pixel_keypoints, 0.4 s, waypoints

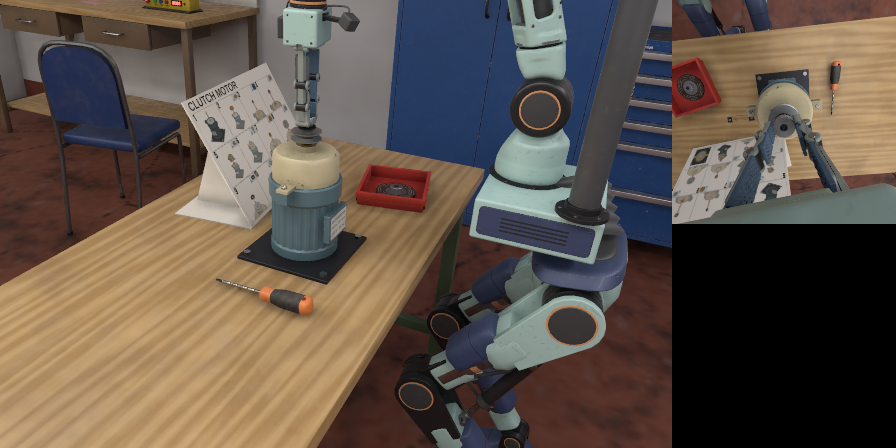R -54 -208 1062, -4 88 47, -26 44 -86, 34. Base. Camera 606, 4 -88 -46

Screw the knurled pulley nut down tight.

R471231500475330482465331519 B500500500
